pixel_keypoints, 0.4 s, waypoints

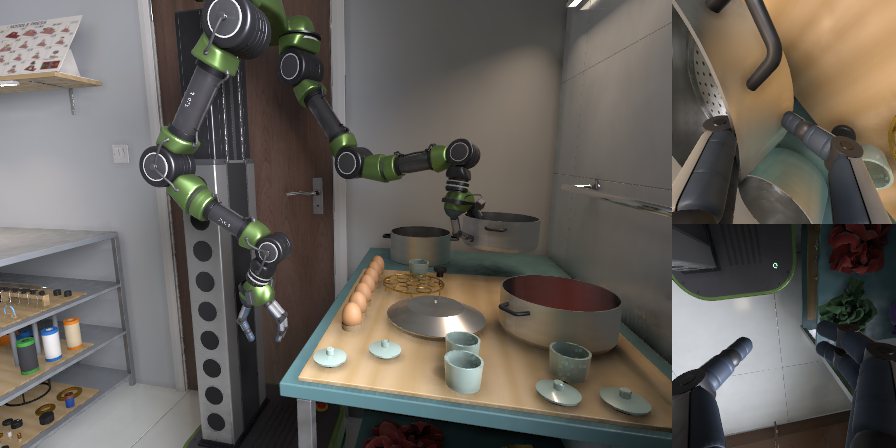R -184 288 967, 16 98 14, 96 -12 -26, 64, tips 0 -41 146, 12 40 146, -12 40 146. L 387 35 1062, 45 82 35, -79 55 -27, 0, tips 0 5 143, 12 -9 146, -12 -9 146. Base. Camera 1163, -1 -98 -18

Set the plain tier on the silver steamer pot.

R420598500413665501444663499t500500500i500501500m500501500 L621450523624503542626497548t500481489i500517491m500518491
